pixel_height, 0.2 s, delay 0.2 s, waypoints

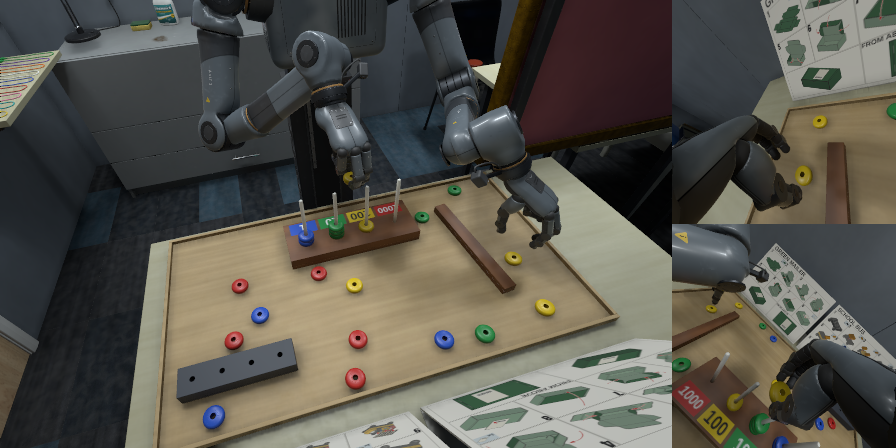R 13 432 549, -1 100 -1, 41 0 -91, 28, tips 17 24 124, 25 69 125, 6 69 124, -14 43 56. L 345 539 474, -1 100 1, -86 -1 52, 47, tips 17 -15 124, 26 -78 125, 6 -79 125, -13 -40 66. Base. Camera 631, -3 72 69, 100 4 0

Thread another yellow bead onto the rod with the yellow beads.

R364172196500491499486t502513498i499493499m500495498r500500500 L517246050500495499500t500500500i500500500r500500500 B500500500
